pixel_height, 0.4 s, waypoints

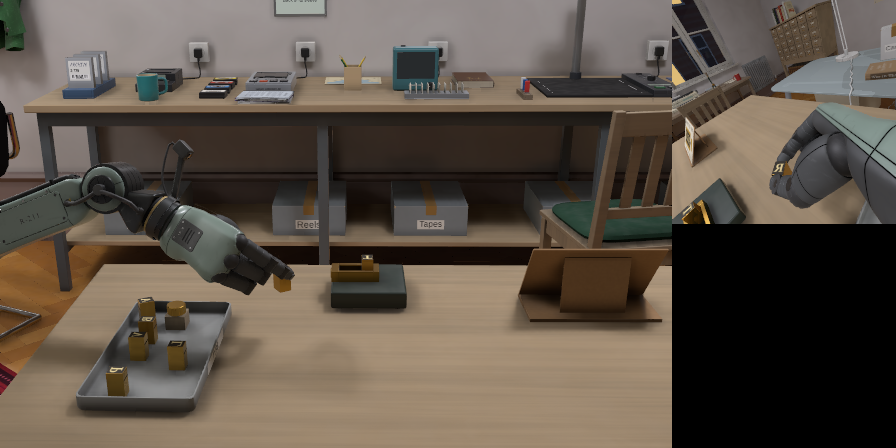R -87 445 1064, 74 58 36, 43 0 -90, 6, tips 19 38 148, 22 73 150, 8 54 76, -13 51 68. Base. Camera 550, 0 33 94, 100 1 0

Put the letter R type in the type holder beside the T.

R310252105500528500494t504518495i502483494m500501499r500501500 B500500500
